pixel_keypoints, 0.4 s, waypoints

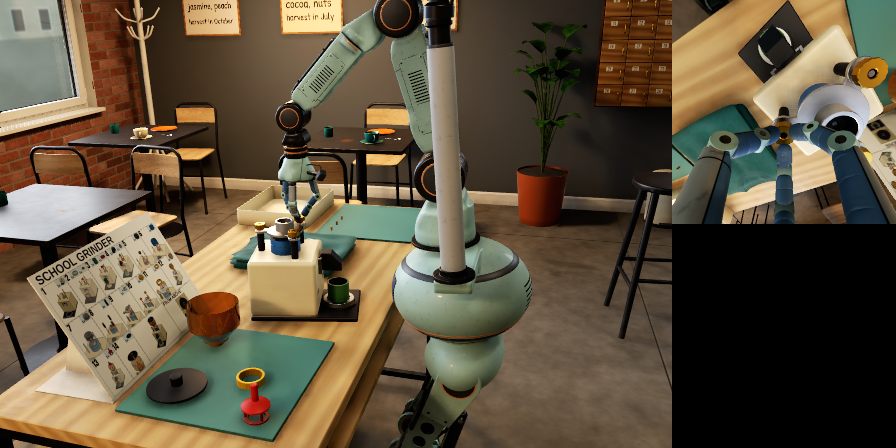R -96 -29 1606, 3 94 33, -96 12 -25, 14, tips 0 -14 144, 14 7 145, -13 8 145. Base. Camera 738, -3 -94 -33

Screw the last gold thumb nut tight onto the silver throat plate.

R460416501465484494460482507t500507497i487494493m512492493 B500500500
